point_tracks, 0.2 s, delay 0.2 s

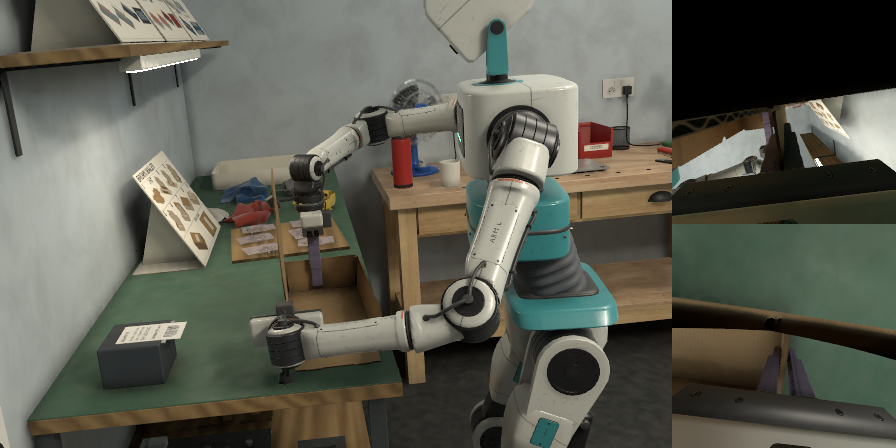R -44 126 1647, 9 97 24, -8 -23 97, 14. L -96 172 1419, -6 -10 99, -99 10 -5, 2. Base. Camera 568, -8 -96 -26
0: (311.0, 227.5, 1.619)
1: (316.2, 280.1, 1.630)
2: (315.5, 275.5, 1.664)
10: (286.2, 324.0, 1.300)
11: (280.8, 310.1, 1.418)
12: (292.1, 308.9, 1.419)
base: (0.000, 0.000, 0.000)

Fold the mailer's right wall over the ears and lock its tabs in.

0: (311.1, 231.9, 1.626)
1: (316.5, 283.9, 1.641)
2: (315.9, 279.2, 1.673)
10: (285.5, 325.2, 1.297)
11: (281.6, 311.4, 1.416)
12: (291.9, 310.3, 1.417)
